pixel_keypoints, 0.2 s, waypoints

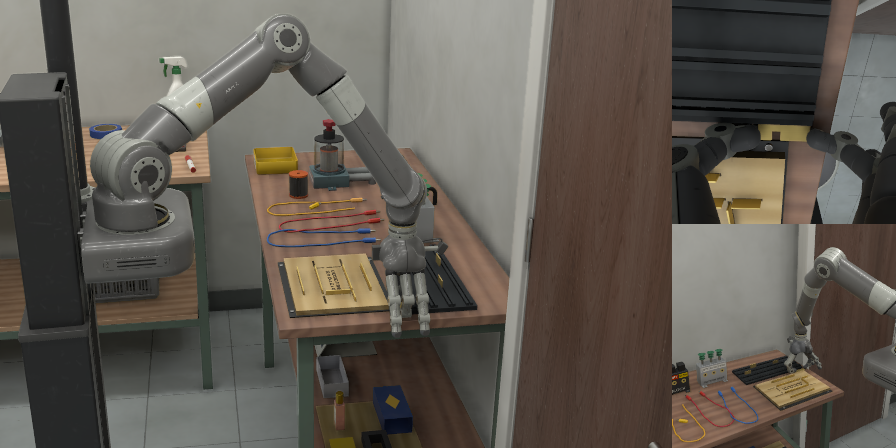R 141 185 1982, 0 93 37, 15 37 -92, 46, tips 0 -36 158, 30 108 169, 0 34 160, -30 108 170. Base. Camera 911, 1 -93 -38

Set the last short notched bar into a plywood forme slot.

R564545499560611495565626502t500505498i500492505m500492497r500492505 B500500500
